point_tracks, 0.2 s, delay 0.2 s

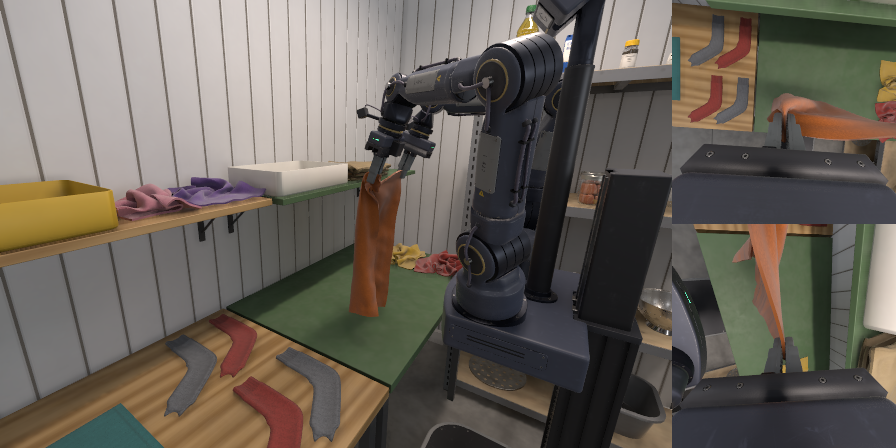R 203 -157 999, -33 87 37, -75 -48 45, 4. L 98 -122 853, -28 86 44, 58 -21 79, 6. Base. Camera 585, 1 -96 -27
0: (416.8, 135.4, 0.954)
1: (403.5, 174.3, 0.993)
2: (397.0, 171.1, 1.004)
10: (387.8, 132.9, 0.801)
11: (374.3, 176.5, 0.864)
12: (369.5, 177.5, 0.843)
base: (0.000, 0.000, 0.000)

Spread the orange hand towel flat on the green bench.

0: (417.4, 135.5, 0.955)
1: (404.4, 174.6, 0.992)
2: (397.3, 171.2, 1.004)
10: (388.3, 133.1, 0.800)
11: (375.1, 176.9, 0.863)
12: (370.0, 177.7, 0.842)
